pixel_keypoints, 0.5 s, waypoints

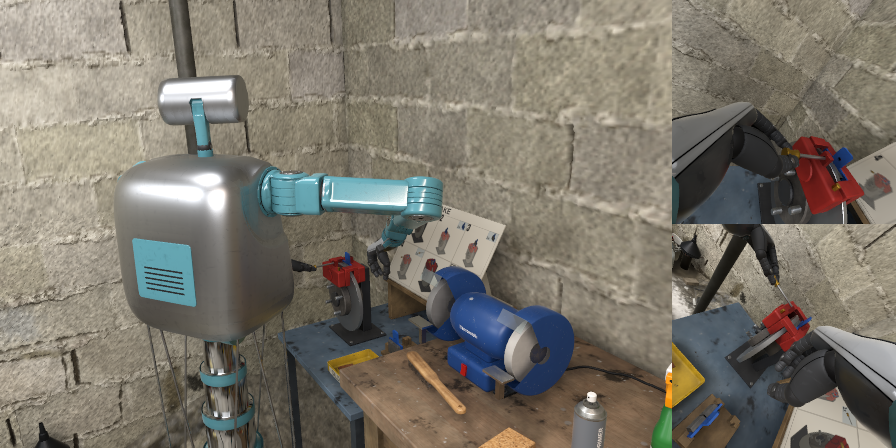R 138 152 1684, 16 91 37, -57 -23 79, 20, tips 15 30 124, 21 64 125, 4 64 125. L -81 140 1778, 88 13 46, 44 15 -88, 1, tips 16 -35 124, 16 -57 125, 7 -45 63. Base. Camera 909, -5 -96 -29

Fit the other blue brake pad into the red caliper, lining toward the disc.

R552552488562604498547601490t500500500i500500500m500500500 L439558500474564502473563497t502485495i503515494m500500500
